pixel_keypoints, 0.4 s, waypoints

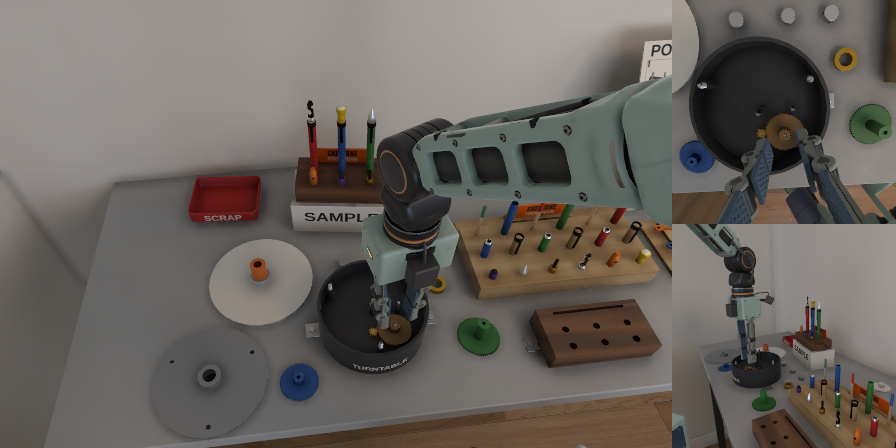R 86 120 684, 1 65 76, 95 -24 20, 30. Base. Camera 695, -2 -65 -76

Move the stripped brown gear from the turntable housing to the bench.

R568552502544637500575619503 B500500500
